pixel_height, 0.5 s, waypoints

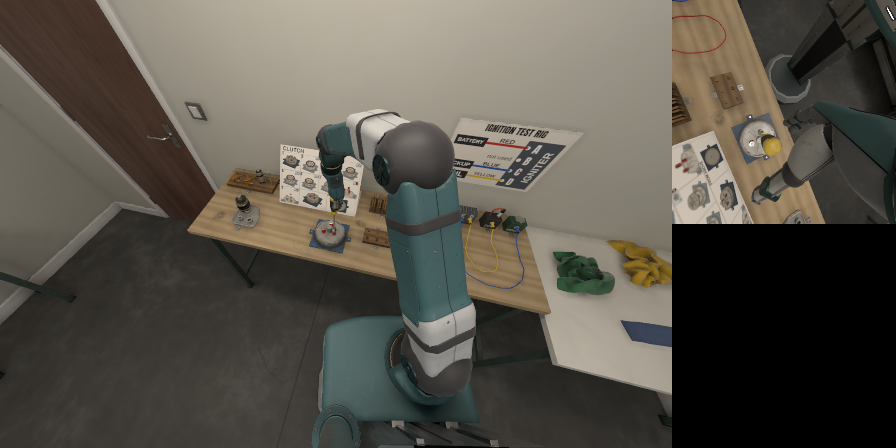R -6 586 572, -13 80 59, 17 60 -78, 96, tips 16 -12 123, 23 106 124, 6 103 126. Base. Head 1 54. Camera 925, 0 81 59, 100 0 0

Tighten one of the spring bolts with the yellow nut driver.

R333192331500500500477t500518502i500485501m500491499 B500500500 E499500
